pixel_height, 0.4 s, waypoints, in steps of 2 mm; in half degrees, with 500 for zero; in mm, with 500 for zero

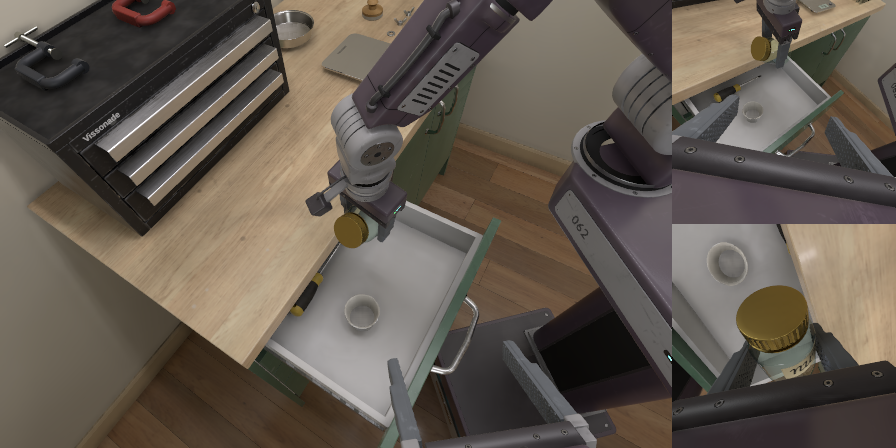R 19 550 346, 2 99 17, -74 -10 66, 65. L 96 403 74, -8 62 78, 99 -3 13, 110. Camera 1517, -5 85 53, 100 6 0

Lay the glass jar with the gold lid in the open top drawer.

R397242430533486461490 L453366557500500500500
